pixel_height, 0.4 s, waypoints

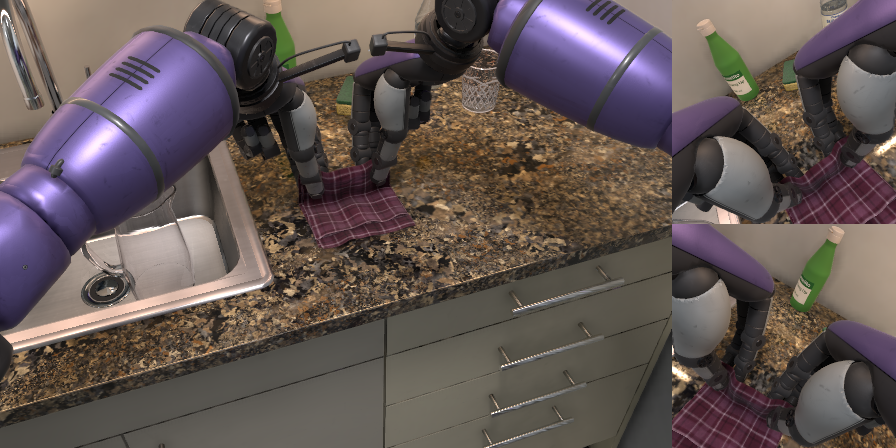R 36 667 872, -15 96 -22, -39 14 91, 0, tips 26 68 218, 41 92 220, 11 94 219, -18 75 98, -39 74 89. L -66 667 844, 24 97 -9, 16 -13 -98, 0, tips 26 -68 218, 42 -92 220, 11 -94 219, -17 -75 98, -39 -73 89. Camera 713, -3 67 74, 100 4 0

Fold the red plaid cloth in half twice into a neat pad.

R374165046500500500526t500488500i500517499m500513500r500496517l502495514 L311178047500500500501t502480494i497511496m500508497r500500499l501501501
